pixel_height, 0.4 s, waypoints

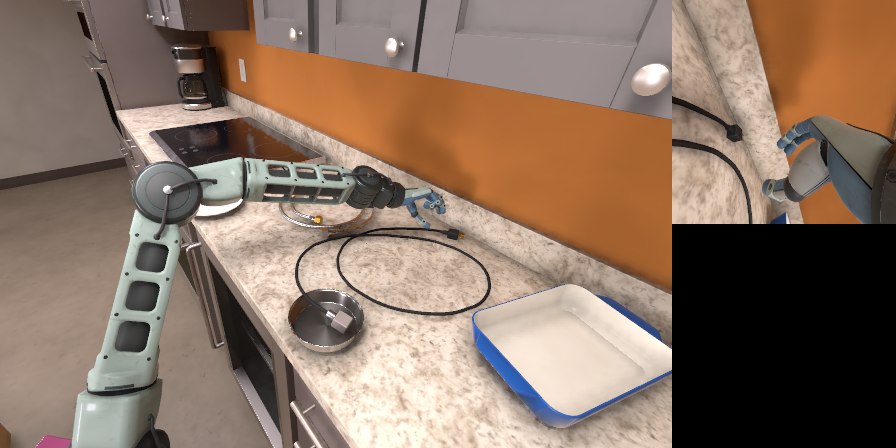R 264 447 752, 66 70 -26, 69 -44 58, 42, tips 12 12 104, 20 66 105, 6 67 105, -8 34 56, -18 33 50. Camera 550, 1 53 85, 100 -2 0

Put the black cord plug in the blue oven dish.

R443211087465463509501t500500500i500500500m500500500r500500500l500500499
